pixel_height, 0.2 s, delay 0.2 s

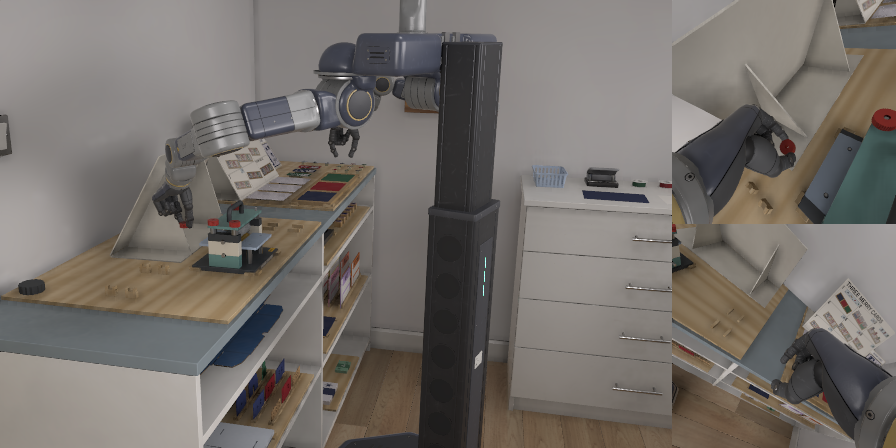R 26 356 2044, 1 100 0, -98 1 20, 17, tips 15 25 124, 15 69 125, 6 43 74, -10 40 66, -22 39 60. L -370 461 1642, 17 97 18, 71 0 -70, 10, tips 15 -29 124, 16 -65 125, 7 -44 66, -10 -42 59, -22 -41 54. Base. Camera 569, 0 27 96, 100 -1 0

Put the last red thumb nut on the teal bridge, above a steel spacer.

R342152214500500500499t500500500i500500500m500500500r500500499l500500500 L218192175500527499490t501489497i501511497m500499497r500499497l500499498 B500500500
